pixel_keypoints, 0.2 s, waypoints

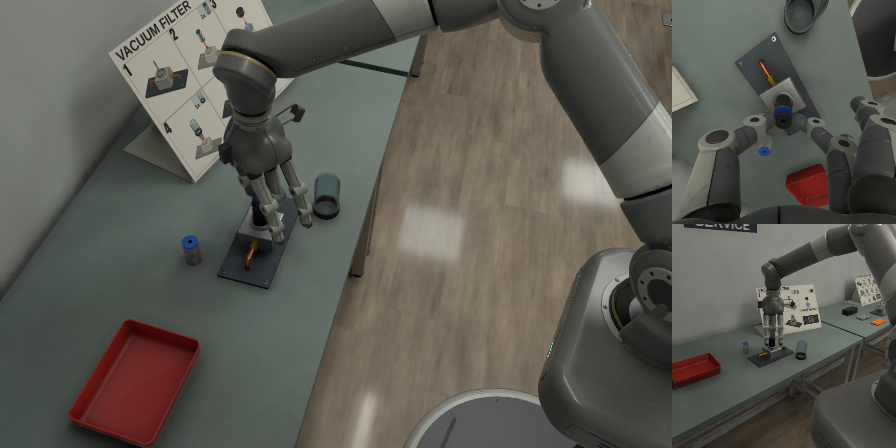R -137 -53 1064, -5 63 78, 65 61 -45, 19, tips 0 -23 175, 30 95 176, 0 19 178, -30 95 176. Camera 936, 5 -62 -78

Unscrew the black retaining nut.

R419381499417442502428466497t500497500i500500500m500503500r500501500
